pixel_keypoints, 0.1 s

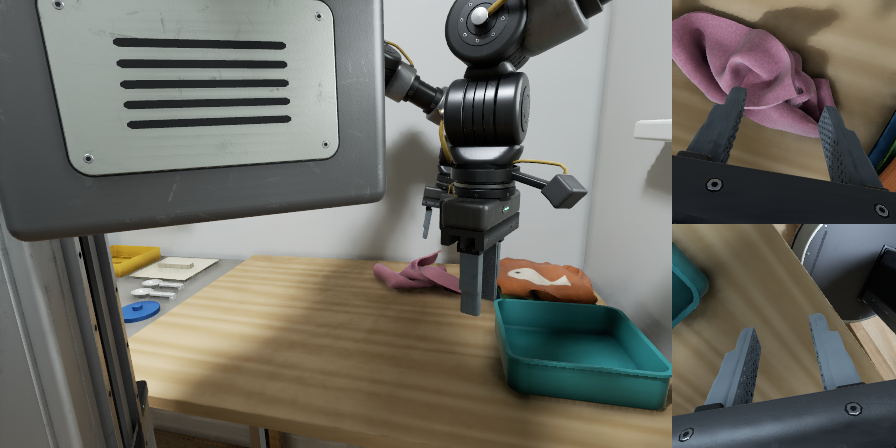R 168 85 451, 5 97 23, -66 21 -73, 39. L 257 30 955, -12 95 28, 95 19 -24, 56. Base. Camera 388, -5 -97 -24

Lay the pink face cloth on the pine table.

R645455500 L611448500617523500586514501 B500500500
